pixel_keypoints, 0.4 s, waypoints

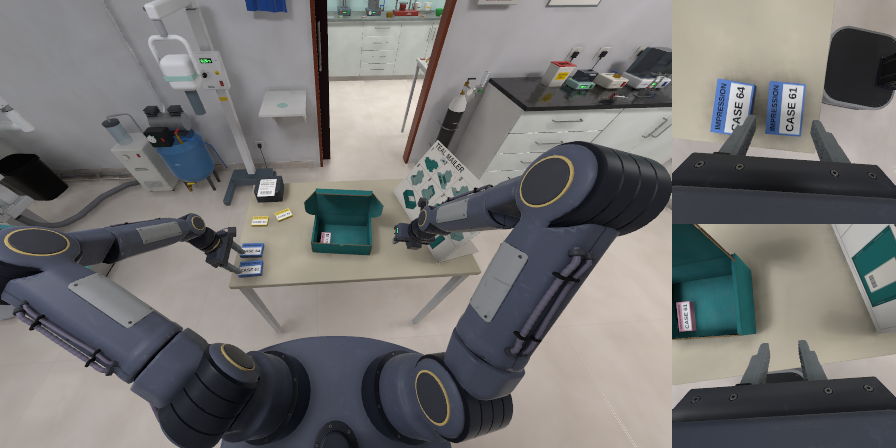R 227 60 775, -12 31 94, 99 12 8, 36. L -349 135 812, 34 56 76, 10 78 -62, 70. Base. Head 0 52. Camera 791, 0 -62 -78

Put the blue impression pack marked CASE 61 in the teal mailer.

R580510500 L391543556411583547414547552 B500500500 E500500
